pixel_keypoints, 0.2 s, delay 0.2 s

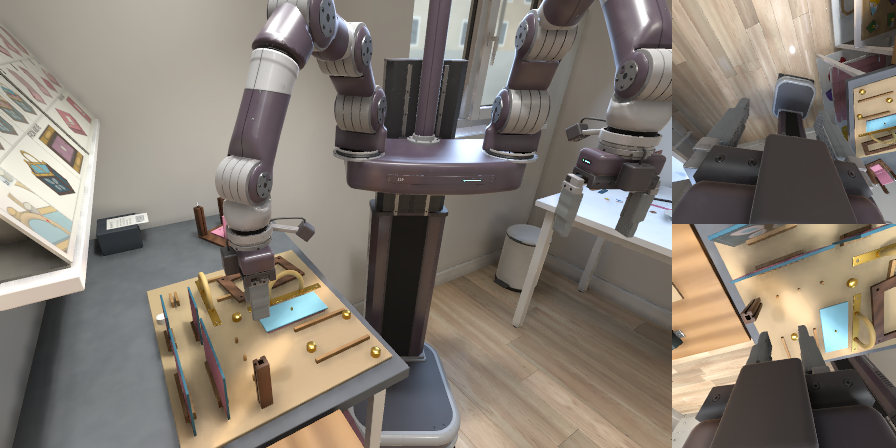R -136 136 608, -3 88 47, -43 -43 79, 40. L 414 5 564, -1 89 45, -100 -1 -2, 94. Base. Camera 578, 1 -89 -45

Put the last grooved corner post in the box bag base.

R417585427430695431415658431 L783393500720503500790503500 B500500500
